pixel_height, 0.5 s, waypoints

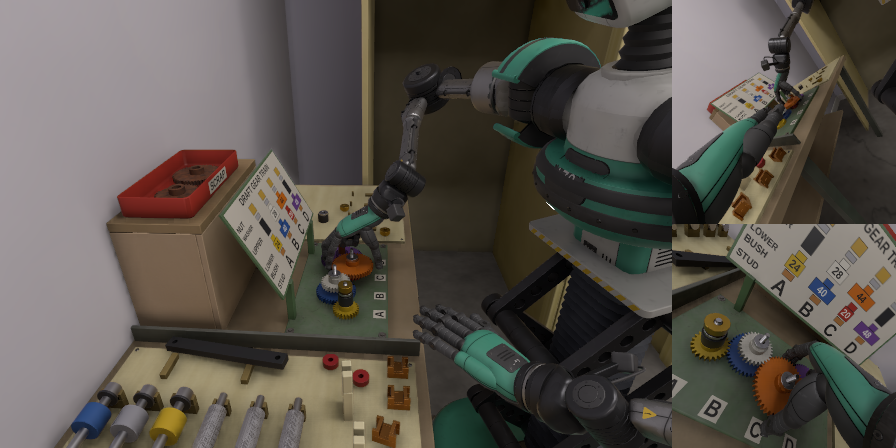R 21 506 766, -1 100 0, -99 -1 11, 96, tips 15 -9 123, 24 102 125, 6 103 125, -10 40 64, -22 40 57. L 178 497 445, -23 88 41, 46 47 -75, 30, tips 55 -104 74, 27 -144 97, 4 -153 102, -17 -145 98, -40 -122 85. Base. Camera 547, -2 47 88, 100 3 0

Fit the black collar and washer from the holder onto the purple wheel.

R352257055t500499500i500500500m500500500r500500501l501499502 L464372050500500500499t500500499i501501500m500501500r500500500 B500500500
